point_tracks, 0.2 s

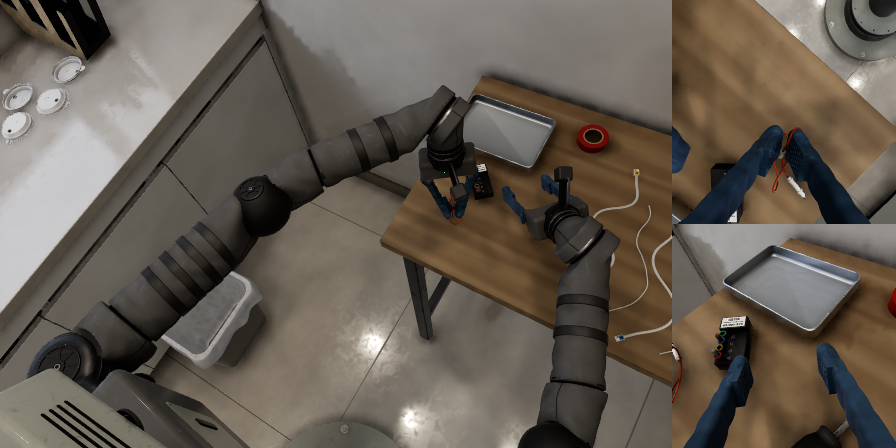R 387 -69 1126, -7 -42 90, 95 -30 -6, 64. L 235 -30 1116, 24 60 76, -97 10 23, 4. Camera 1092, -19 -45 -87
0: (551.7, 213.0, 1.018)
1: (506.4, 195.1, 1.129)
2: (547.1, 182.6, 1.124)
10: (447.3, 167.6, 1.024)
11: (446.3, 208.8, 1.119)
12: (458.5, 207.6, 1.113)

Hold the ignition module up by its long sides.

0: (541.6, 214.5, 1.020)
1: (498.1, 194.4, 1.130)
2: (539.3, 182.8, 1.124)
10: (435.1, 159.2, 1.033)
11: (440.5, 205.7, 1.116)
12: (450.4, 203.0, 1.113)
